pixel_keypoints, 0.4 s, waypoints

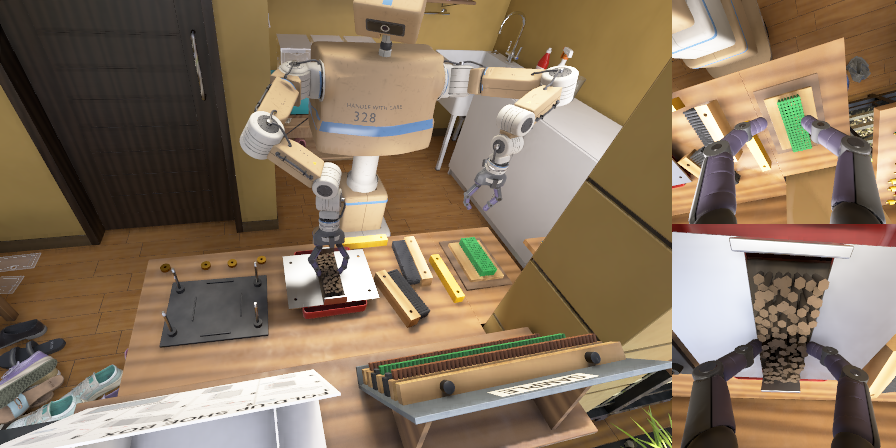R -21 145 1068, -1 91 42, 97 -9 21, 49, tips 0 -33 145, 0 33 146. L 476 -59 1161, -8 73 68, 100 8 3, 40, tips 0 29 146, 0 -28 146. Base. Camera 1689, 8 -73 -68

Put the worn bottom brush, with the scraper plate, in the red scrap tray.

R492516501482570502502567500t500499500i500501500 L653433502653477501626475499t500518500i500482500
